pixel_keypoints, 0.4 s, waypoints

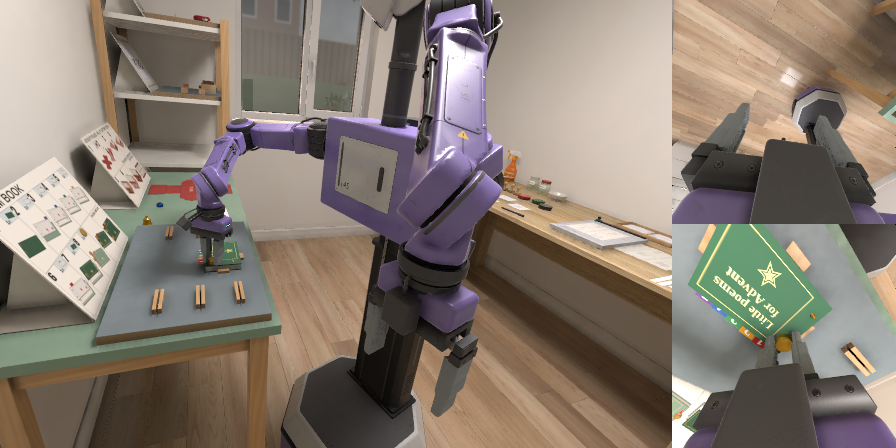R -336 93 933, -11 92 38, 96 19 -19, 23. L 82 169 400, -10 92 38, -62 -36 70, 94. Base. Camera 1294, 10 -92 -38

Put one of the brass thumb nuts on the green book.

R375490501375549502379553500 L590582500 B500500500
